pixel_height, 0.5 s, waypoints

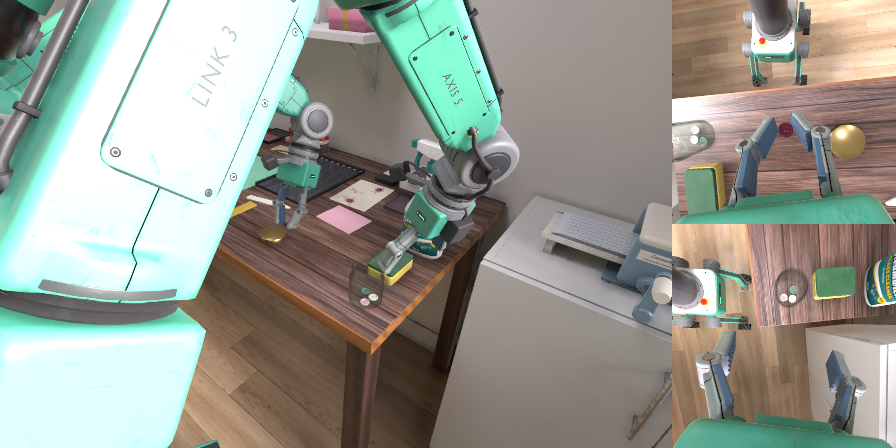R 132 362 498, -19 94 28, 84 0 55, 101. L -96 427 702, -24 90 -36, -84 0 55, 19. Base. Camera 540, 1 52 85, 100 -3 0

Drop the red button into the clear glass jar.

R411255178501501500500 L340245110500477500494 B500500500
